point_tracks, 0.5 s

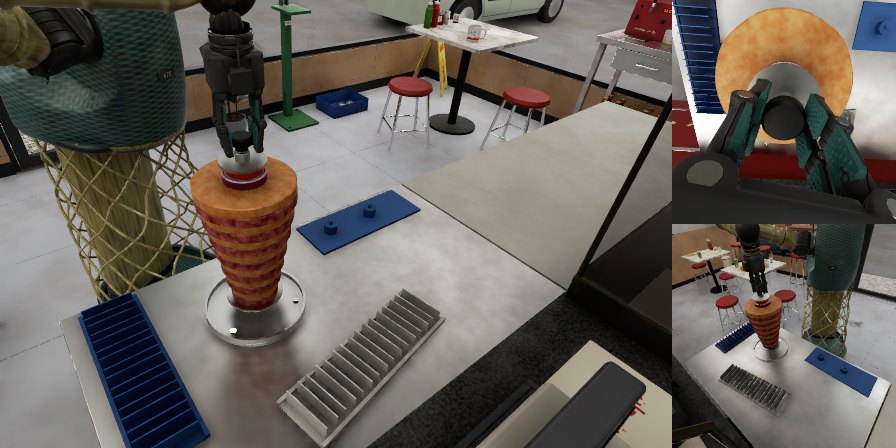R -159 -142 726, -4 79 61, 91 -22 35, 37. Camera 744, 5 -79 -60
0: (232.8, 65.4, 0.653)
1: (222.8, 140.5, 0.716)
2: (256.4, 135.5, 0.736)

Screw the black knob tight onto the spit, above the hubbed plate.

0: (233.2, 65.7, 0.653)
1: (229.0, 133.9, 0.737)
2: (251.0, 143.0, 0.715)
